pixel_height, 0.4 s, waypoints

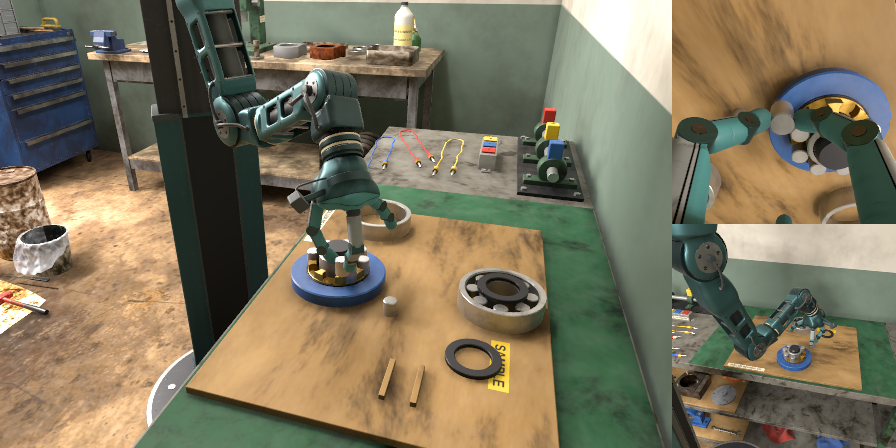R 11 397 668, 0 100 -1, -28 1 96, 84, tips 0 -21 152, 15 9 153, -97 56 135. Base. Camera 502, 0 46 89, 100 1 0

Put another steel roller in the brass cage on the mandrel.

R332243105501487501485t500506498i491495496m500500500 B500500500
